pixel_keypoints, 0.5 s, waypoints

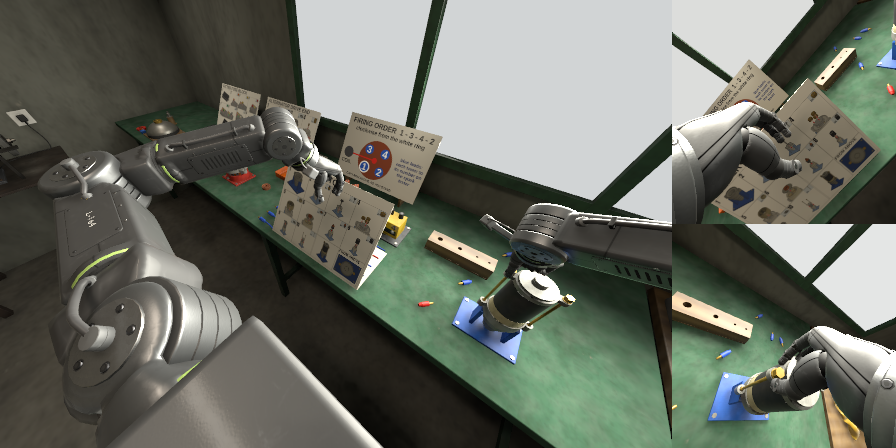R 390 101 492, 0 71 70, 89 -32 32, 11, tips 11 25 104, 15 58 105, 6 38 53, -8 35 48, -19 35 43. L -18 -74 565, 0 71 70, -76 46 -46, 33, tips 12 -16 105, 20 -62 105, 5 -63 106, -8 -34 55, -18 -33 50. Base. Camera 663, 0 -71 -71

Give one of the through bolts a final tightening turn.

R712511497678574491673560506t501498500i498496499m500498509r500499506l501498505 L491388500483462497501448503t500500500i500500500m500499500r500500499l500500500 B499500500
